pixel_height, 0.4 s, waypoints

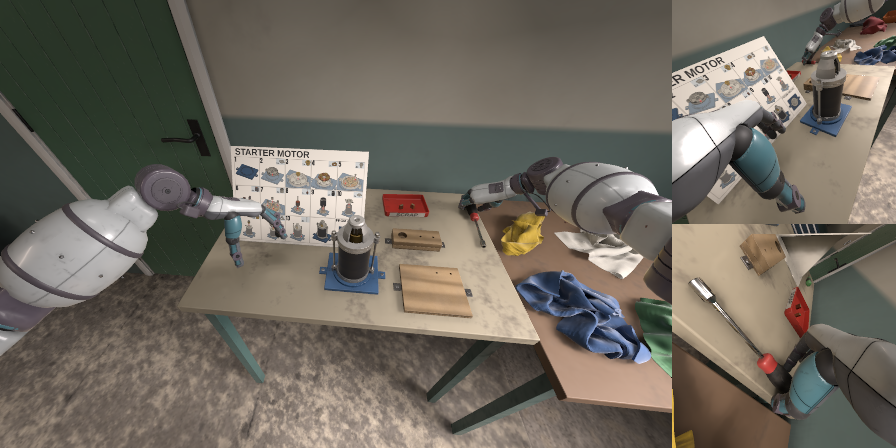R 509 590 718, 9 87 49, -98 1 17, 27, tips 22 25 153, 22 91 154, 9 54 93. L -197 485 432, 23 95 -20, -65 0 -76, 111, tips 21 8 153, 34 -123 155, 9 -124 154. Base. Camera 610, 0 69 73, 100 0 0

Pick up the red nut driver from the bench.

R472205024500500500492t500506500i500496500m500500500 L259244126500500500501t500499500i500500500m500500500 B500500500
